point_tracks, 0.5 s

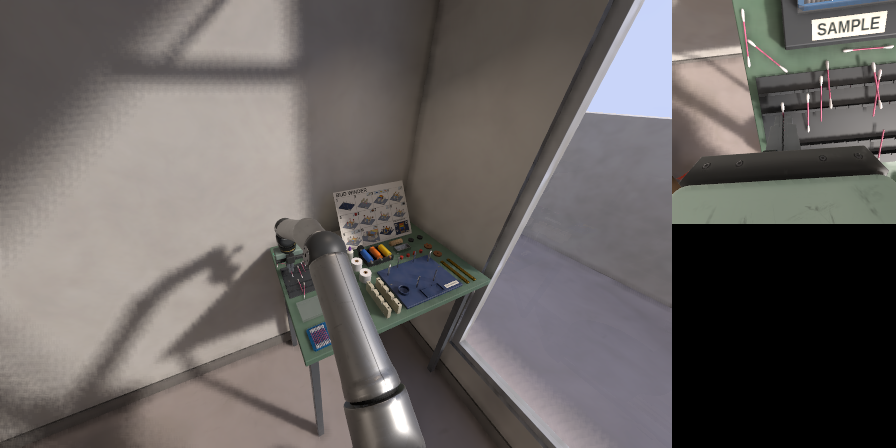R -196 193 964, -4 79 61, 92 -21 33, 1. Base. Camera 719, 0 -85 -53
0: (286.9, 247.5, 0.891)
1: (287.1, 268.4, 0.961)
2: (291.9, 267.1, 0.968)
base: (0.000, 0.000, 0.000)

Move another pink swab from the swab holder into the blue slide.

0: (300.7, 264.3, 0.801)
1: (299.8, 286.2, 0.870)
2: (304.9, 284.6, 0.877)
